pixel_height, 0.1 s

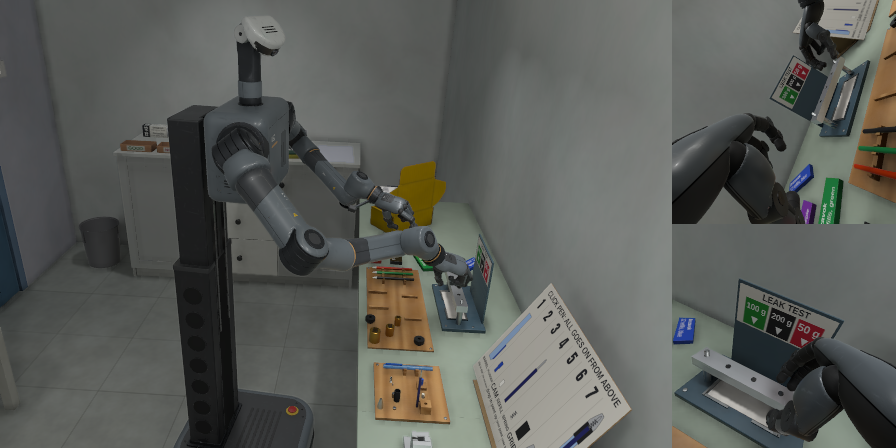R 359 777 1350, 7 94 34, 100 -8 0, 35, tips 17 22 123, 26 73 125, 6 73 125, -13 41 66. L 264 750 1659, 53 85 7, -70 39 60, 34, tips 17 -12 111, 27 -81 113, 6 -44 75, -13 -41 67. Base. Camera 897, 2 41 91, 100 -4 0

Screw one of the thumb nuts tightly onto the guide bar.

R442287122490492501503t500497500i500500500m500500500r500500501 L404226147500500500501t500500500i500500500m500500500r500500500 B500500500
